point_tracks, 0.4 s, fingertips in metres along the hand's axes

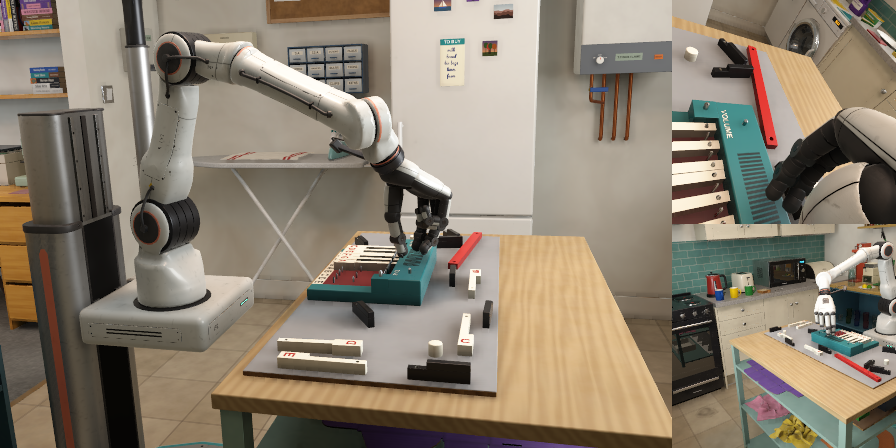R 154 43 1301, 1 97 26, 83 -16 54, 25, tips 21 43 177, 34 90 178, 9 89 178, -14 58 91, -30 55 83. Base. Camera 434, -3 -97 -22
0: (411.7, 185.9, 1.270)
1: (402.2, 245.9, 1.289)
2: (419.1, 242.1, 1.313)
3 thumb: (0.021, 0.043, 0.177)
4 index: (0.034, 0.090, 0.178)
5 middle: (0.009, 0.089, 0.178)
6 ring: (-0.014, 0.058, 0.091)
7 little: (-0.030, 0.055, 0.083)
base: (0.000, 0.000, 0.000)

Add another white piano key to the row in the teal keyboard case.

0: (445.9, 187.6, 1.247)
1: (434.6, 247.7, 1.273)
2: (456.8, 246.2, 1.278)
4 index: (0.034, 0.089, 0.178)
6 ring: (-0.014, 0.057, 0.093)
7 little: (-0.030, 0.055, 0.084)
